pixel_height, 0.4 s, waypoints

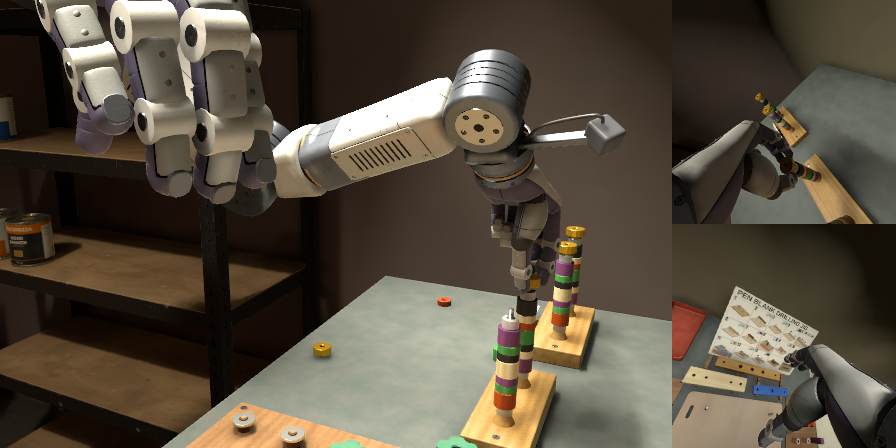R -73 32 258, 0 100 0, 69 0 -72, 96, tips 15 -12 123, 21 106 124, 4 106 125, -13 107 122, -28 104 102. L 212 233 663, 0 100 0, -60 0 -80, 20, tips 15 -29 125, 24 -63 126, 6 -63 126, -10 -40 66, -22 -39 59. Camera 387, 0 25 97, 100 0 0

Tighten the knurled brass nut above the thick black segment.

R154139355 L528275154500570500483t501487496i499506498m500506497r500500497l501500497
